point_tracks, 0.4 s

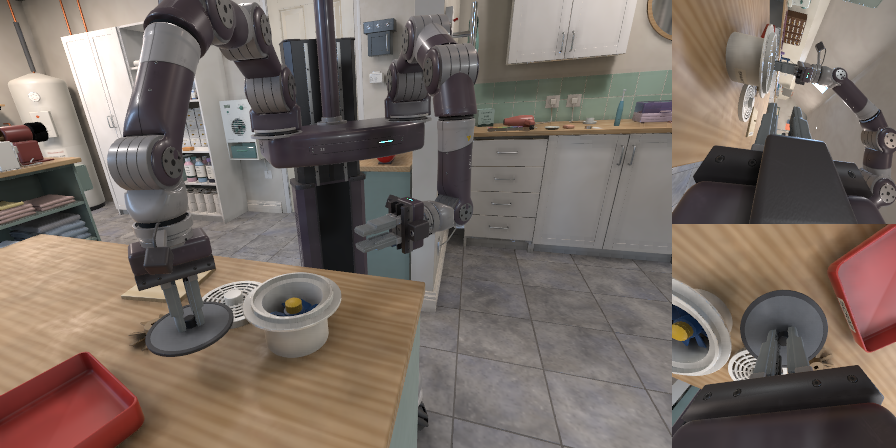R -213 135 488, 7 93 36, -85 24 -46, 14. L 52 26 613, -87 26 -42, -9 -92 -38, 21. Base. Camera 374, -7 -93 -36
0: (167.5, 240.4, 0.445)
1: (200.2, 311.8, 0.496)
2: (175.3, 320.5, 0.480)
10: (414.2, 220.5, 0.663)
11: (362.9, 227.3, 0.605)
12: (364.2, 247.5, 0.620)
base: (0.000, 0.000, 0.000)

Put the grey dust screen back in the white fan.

0: (188.6, 193.5, 0.435)
1: (215.1, 272.5, 0.483)
2: (200.3, 277.1, 0.474)
10: (414.2, 220.5, 0.663)
11: (362.8, 227.3, 0.605)
12: (364.1, 247.5, 0.620)
